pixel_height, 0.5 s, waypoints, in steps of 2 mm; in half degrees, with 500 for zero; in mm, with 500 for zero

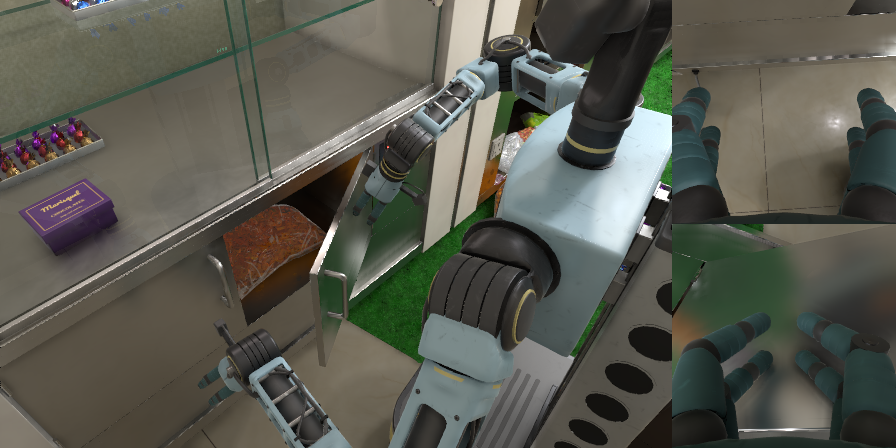R 46 715 809, -34 92 18, -45 0 -89, 20, tips 18 -18 131, 19 18 131, -19 18 131, -19 -18 131. L -218 845 494, -32 86 39, 77 0 64, 112, tips 19 66 132, 19 -66 131, -19 -66 131, -19 66 131. Camera 1275, -2 68 73, 100 3 0

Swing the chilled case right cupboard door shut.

R332204277509533513499t500500500i500500500m500501500r500500501 L237371215t500500499i500500500m500500500
